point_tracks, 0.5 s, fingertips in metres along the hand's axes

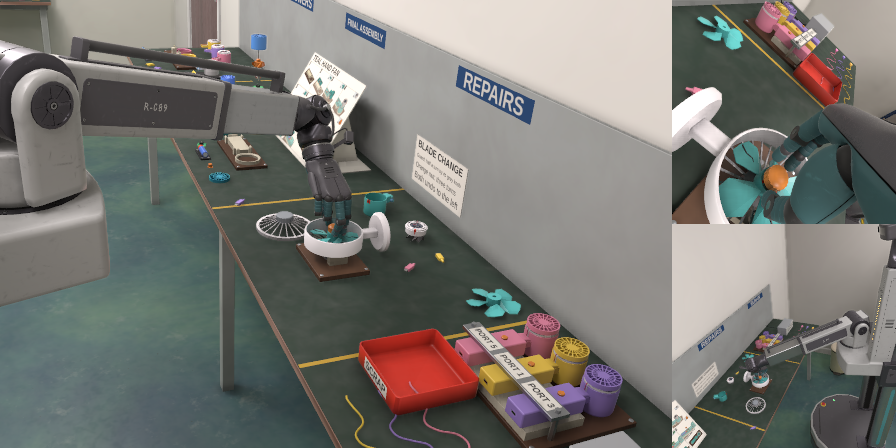R -3 1 1417, -6 89 45, 44 43 -79, 30, tips 15 25 122, 24 70 123, 6 70 123, -9 31 79, -18 32 70. Base. Camera 712, 7 -90 -44
0: (337.0, 169.6, 1.363)
1: (328.2, 218.5, 1.437)
2: (338.7, 228.9, 1.398)
3 thumb: (0.015, 0.025, 0.122)
4 index: (0.024, 0.070, 0.123)
5 middle: (0.006, 0.070, 0.123)
6 ring: (-0.009, 0.031, 0.079)
7 little: (-0.018, 0.032, 0.070)
base: (0.000, 0.000, 0.000)

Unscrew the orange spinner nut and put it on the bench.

0: (337.8, 169.9, 1.365)
1: (337.5, 219.5, 1.439)
2: (329.7, 229.2, 1.396)
6 ring: (-0.009, 0.031, 0.078)
